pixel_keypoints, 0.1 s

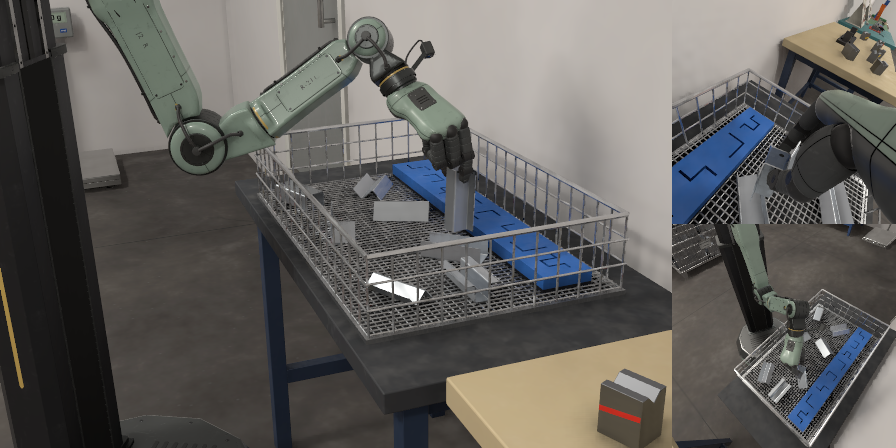R 202 -91 1481, 29 83 48, 50 30 -82, 11, tips 20 35 149, 21 76 150, 8 54 76, -14 51 68. Base. Camera 644, -4 -93 -36

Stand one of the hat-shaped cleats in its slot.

R627324485641417481648422486t503522493i503478492m500500501r500500500 B500500500
